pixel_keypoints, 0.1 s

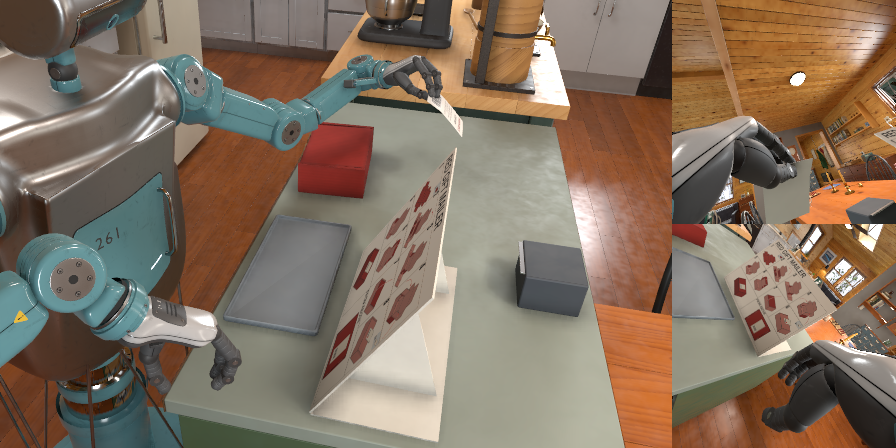R -175 186 726, -4 83 55, 96 -13 26, 46, tips 15 16 124, 21 77 125, 4 77 125. L 204 -280 1305, 49 77 -41, -52 63 58, 0, tips 16 -42 124, 21 -53 125, 4 -53 125. Base. Camera 739, 4 -83 -56

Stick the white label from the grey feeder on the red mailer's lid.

R344616500329735501380721499t500501500i500500500m500500500 L546239518571298520577285517t501483494i499512495m500506497 B500500500
